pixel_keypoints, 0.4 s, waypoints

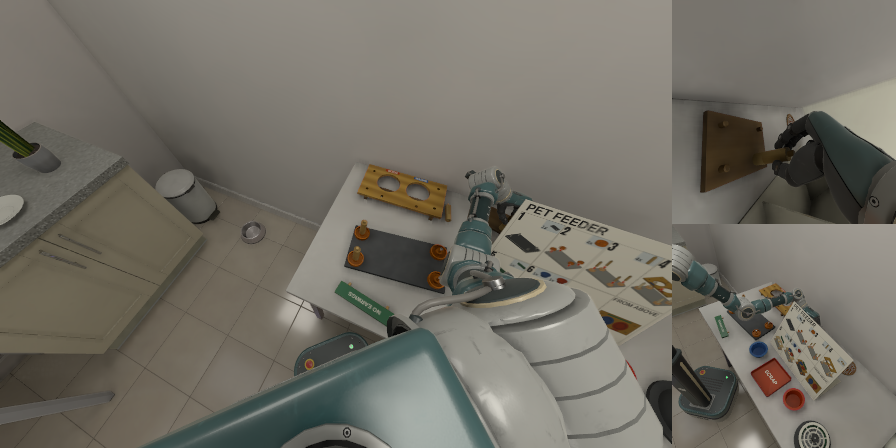R 596 -16 770, 32 77 55, 94 -33 -7, 14, tips 15 30 124, 24 59 126, 7 60 125, -10 40 63, -21 39 57. Base. Camera 725, 0 -50 -86

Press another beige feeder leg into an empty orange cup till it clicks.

R677445494670492494676489495t501513496i499493498m499494498r500500495l500500496 B500500500
